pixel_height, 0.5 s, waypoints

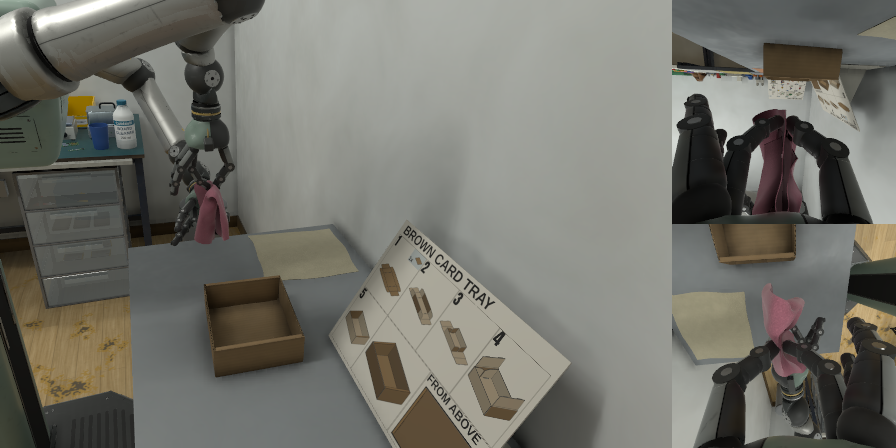R -251 411 973, 0 100 0, -94 0 -34, 1, tips 0 -14 145, 23 77 145, 0 5 146, -23 77 145. L -259 544 1001, 39 23 -89, 92 -3 39, 0, tips 0 10 146, 23 -89 140, 0 -7 148, -23 -78 145. Base. Camera 670, 3 45 89, 100 -8 0

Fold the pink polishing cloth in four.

R209182260500500500499t500507497i500500500m500489495r500501500 L208215145519500508501t500488495i500499499m500517492r500500500 B500499500
